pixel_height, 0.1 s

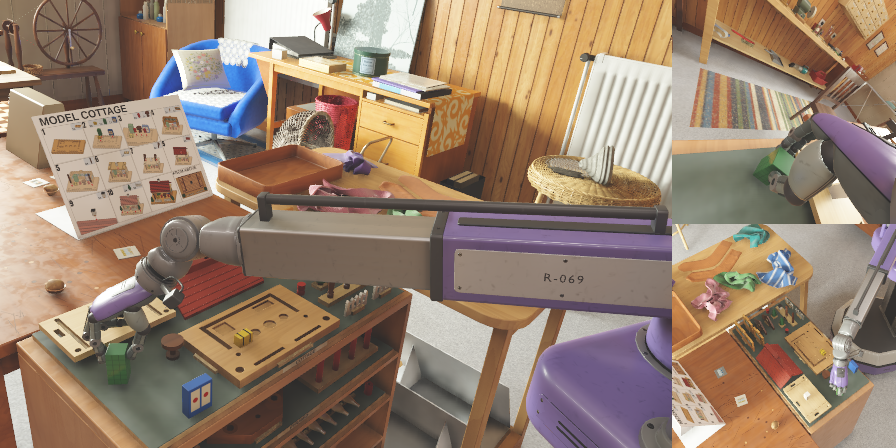R -286 618 740, 0 100 0, -99 0 -15, 25, tips 16 28 121, 23 68 123, 6 68 123, -8 30 75, -17 31 66. Base. Camera 692, 5 43 90, 99 -10 0

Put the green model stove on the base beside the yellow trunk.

R125333104500502500485t502513497i499491498m500492498r500499497l501499496
